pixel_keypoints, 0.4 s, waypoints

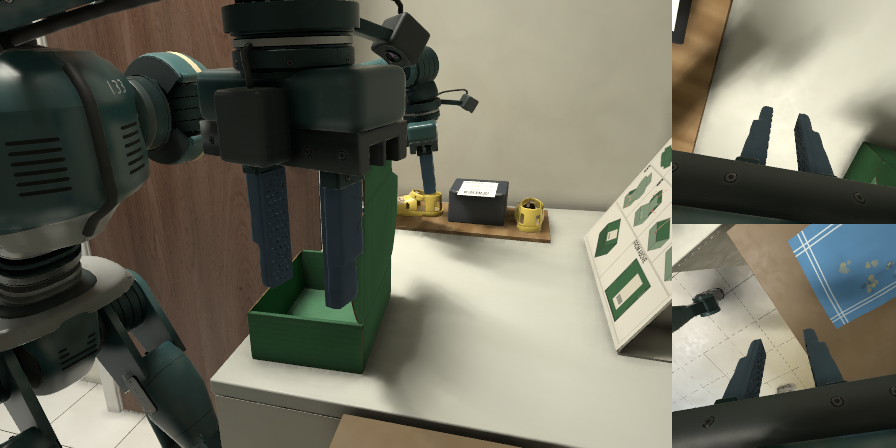R -18 31 304, 4 94 34, 81 17 -56, 40. L 171 -73 908, 18 92 35, -18 38 -91, 24. Base. Camera 382, -3 -94 -33

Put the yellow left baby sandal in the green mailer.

R458267502 L586350573605434600590425590
